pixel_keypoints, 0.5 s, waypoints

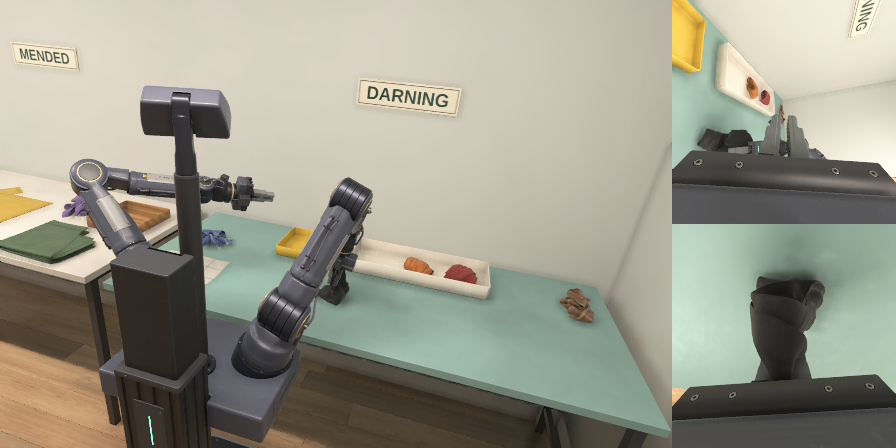R -11 199 1477, -25 87 43, 93 34 -15, 13. L -226 -93 1451, 89 7 46, 35 -74 -57, 8. Base. Camera 861, 8 -92 -40

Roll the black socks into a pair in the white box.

R516556502502595502507599503 L399453500435451498432465502 B500500500
